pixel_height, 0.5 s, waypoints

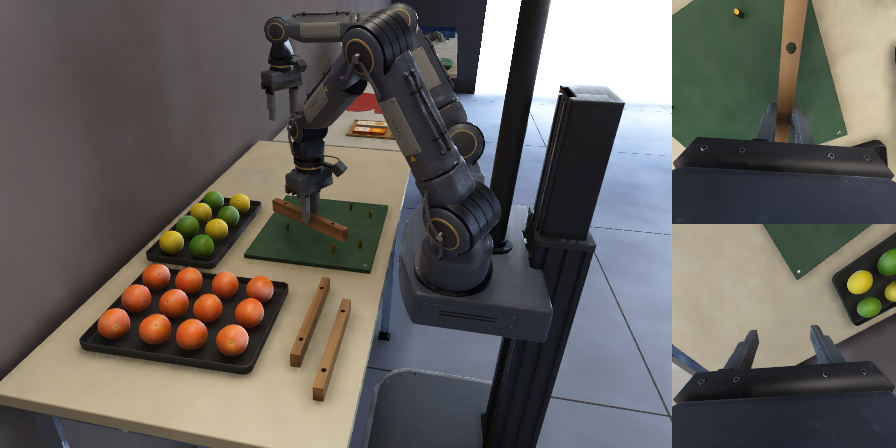R -148 398 1390, 0 100 0, -68 0 -73, 68. L -58 553 1055, 0 100 -1, -67 -1 -74, 17. Base. Camera 628, 0 48 88, 100 -1 0

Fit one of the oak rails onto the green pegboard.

R282112230 L310224048501500500483 B500500500
